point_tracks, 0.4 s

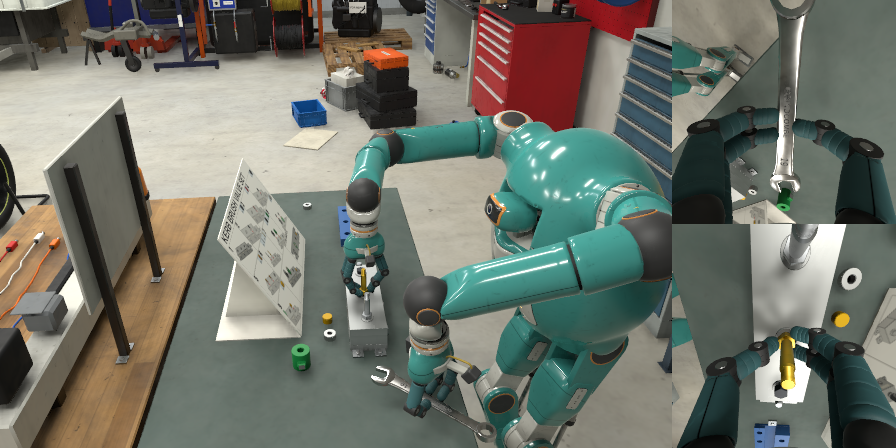R 66 144 1269, 4 87 49, -98 12 -14, 10, tips 0 -13 145, 12 15 146, -12 13 146. L 162 299 941, 12 80 58, -65 51 -57, 12, tips 0 17 130, 12 -13 131, -12 -12 131. Base. Camera 830, -4 -87 -49
0: (363.3, 241.2, 1.210)
1: (370.5, 285.5, 1.271)
2: (357.5, 287.3, 1.266)
3: (0.000, -0.013, 0.145)
4: (0.012, 0.015, 0.146)
5: (-0.012, 0.013, 0.146)
10: (429.1, 352.5, 0.871)
11: (425.6, 406.6, 0.932)
12: (436.1, 393.4, 0.950)
13: (0.000, 0.017, 0.130)
14: (0.012, -0.013, 0.131)
15: (-0.012, -0.012, 0.131)
base: (0.000, 0.000, 0.000)

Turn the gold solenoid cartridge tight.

0: (362.9, 241.6, 1.209)
1: (367.2, 288.4, 1.261)
2: (360.4, 285.2, 1.273)
3: (0.000, -0.004, 0.141)
4: (0.012, 0.009, 0.144)
5: (-0.012, 0.008, 0.144)
10: (429.0, 352.2, 0.871)
11: (427.5, 403.8, 0.935)
12: (434.0, 395.6, 0.946)
13: (0.000, 0.004, 0.122)
14: (0.012, 0.002, 0.121)
15: (-0.012, -0.001, 0.125)
